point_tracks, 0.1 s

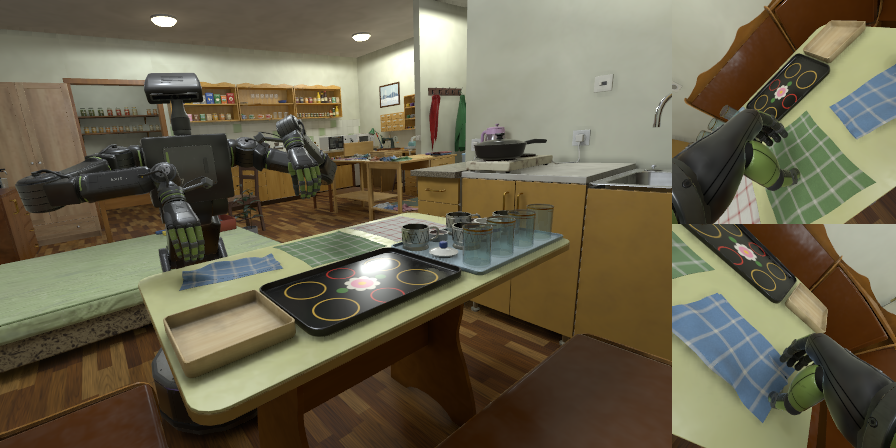R -371 75 924, 8 97 22, 60 13 -79, 49, tips 15 15 124, 21 79 125, 4 79 125, -12 80 122, -27 81 109. L -107 -95 1073, 6 97 24, -43 -20 88, 52, tips 15 -14 124, 21 -81 125, 4 -81 125, -13 -81 122, -28 -83 109. Base. Camera 328, -7 -97 -23
0: (185.6, 206.5, 0.898)
1: (189.6, 249.0, 0.951)
2: (197.2, 254.2, 0.897)
3: (0.015, 0.015, 0.124)
4: (0.021, 0.079, 0.125)
5: (0.004, 0.079, 0.125)
6: (-0.012, 0.080, 0.122)
7: (-0.027, 0.081, 0.109)
10: (296.3, 151.7, 1.044)
11: (295.9, 190.4, 1.105)
12: (303.9, 193.2, 1.041)
13: (0.015, -0.014, 0.124)
14: (0.021, -0.081, 0.125)
15: (0.004, -0.081, 0.125)
16: (-0.013, -0.081, 0.122)
17: (-0.028, -0.083, 0.109)
base: (0.000, 0.000, 0.000)

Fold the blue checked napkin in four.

0: (183.2, 209.2, 0.898)
1: (188.8, 251.2, 0.954)
2: (193.0, 257.2, 0.895)
4: (0.021, 0.080, 0.125)
7: (-0.027, 0.082, 0.109)
14: (0.022, -0.080, 0.125)
15: (0.004, -0.080, 0.125)
